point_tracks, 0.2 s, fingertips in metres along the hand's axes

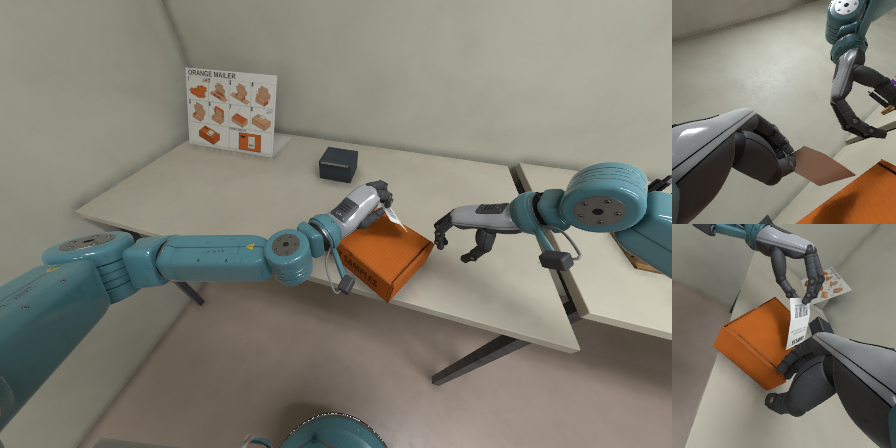R 244 53 462, 0 68 73, -70 -52 49, 34, tips 15 22 124, 21 71 125, 4 72 125. L 96 -33 466, 59 -2 81, -41 85 32, 3, tips 16 -41 121, 21 -57 123, 4 -61 124. Base. Head 5 47. Camera 501, 0 -68 -73
0: (480.7, 205.8, 0.375)
1: (466.0, 256.7, 0.449)
2: (441.0, 241.5, 0.475)
3 thumb: (0.015, 0.022, 0.124)
4 index: (0.021, 0.071, 0.125)
5 middle: (0.004, 0.072, 0.125)
10: (350.8, 204.5, 0.369)
11: (378.6, 211.8, 0.470)
12: (383.9, 202.1, 0.462)
13 thumb: (0.016, -0.041, 0.121)
14 index: (0.021, -0.057, 0.123)
15 middle: (0.004, -0.061, 0.124)
base: (0.000, 0.000, 0.000)
head: (0.086, 0.819)

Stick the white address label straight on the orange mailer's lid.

0: (480.7, 205.8, 0.375)
1: (466.0, 256.7, 0.449)
2: (441.0, 241.6, 0.475)
3 thumb: (0.015, 0.023, 0.125)
10: (350.9, 205.3, 0.369)
11: (378.5, 212.5, 0.470)
12: (383.9, 202.4, 0.463)
13 thumb: (0.016, -0.039, 0.122)
14 index: (0.021, -0.058, 0.124)
15 middle: (0.004, -0.060, 0.124)
